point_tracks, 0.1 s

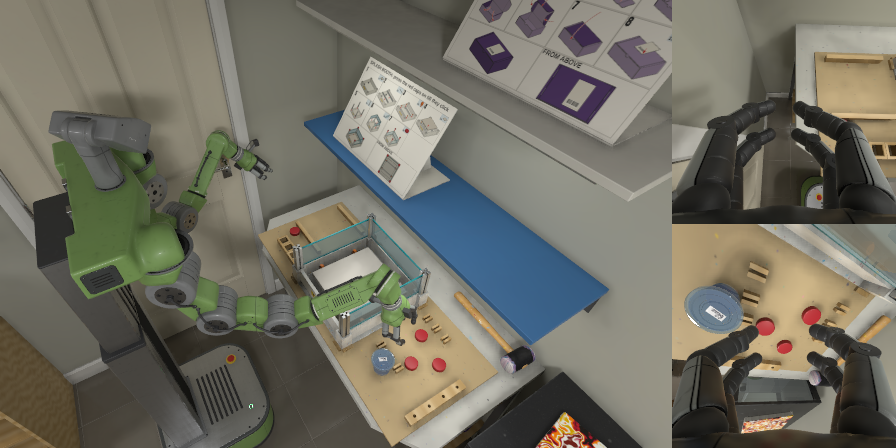R 205 323 1235, 31 68 67, 54 -71 46, 56, tips 18 -36 147, 18 36 147, -18 36 146, -18 -36 147. L -294 -220 1667, 55 32 77, 51 60 -62, 18, tips 18 17 147, 18 -17 147, -18 -17 146, -18 17 146. Base. Camera 1240, 0 -71 -70
0: (393.1, 306.9, 1.155)
1: (395.8, 338.0, 1.218)
2: (407.1, 317.7, 1.253)
3: (0.018, -0.036, 0.147)
4: (0.018, 0.036, 0.147)
5: (-0.018, 0.036, 0.146)
6: (-0.018, -0.036, 0.147)
10: (243.4, 157.3, 1.575)
11: (266.3, 172.5, 1.656)
12: (262.6, 167.8, 1.679)
13: (0.018, 0.017, 0.147)
14: (0.018, -0.017, 0.147)
15: (-0.018, -0.017, 0.146)
16: (-0.018, 0.017, 0.146)
base: (0.000, 0.000, 0.000)

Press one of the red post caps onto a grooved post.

0: (395.4, 316.0, 1.157)
1: (402.4, 346.0, 1.218)
2: (406.5, 323.2, 1.262)
3: (0.018, -0.036, 0.146)
10: (243.4, 157.3, 1.575)
11: (266.3, 172.5, 1.656)
12: (262.6, 167.7, 1.679)
